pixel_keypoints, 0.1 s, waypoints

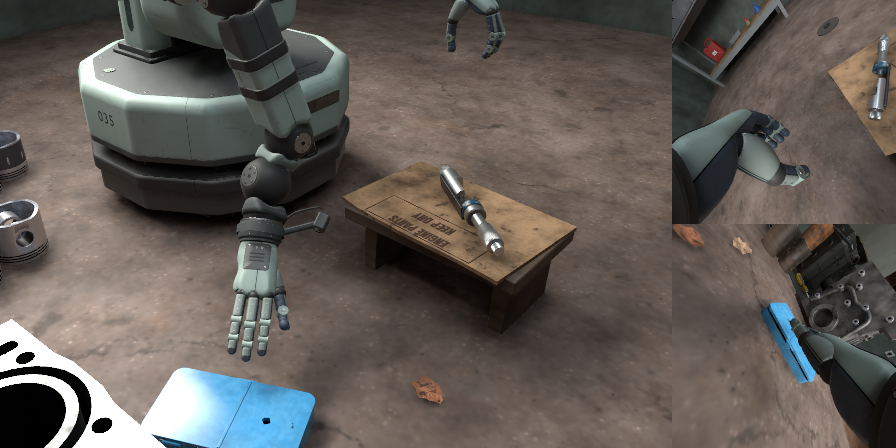R -102 142 879, -8 91 41, -2 41 -91, 25, tips 47 87 62, 22 120 82, 4 129 86, -15 122 81. L 228 -298 1085, -8 88 47, -90 -27 34, 47, tips 13 -9 104, 17 -69 105, 3 -69 105, -10 -69 103. Camera 624, 0 -85 -53

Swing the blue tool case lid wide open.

R447523494402613481415648488i500500500m500501500r500500500 L645134500615233499650242501t500501501i500500500m500499500r500500500
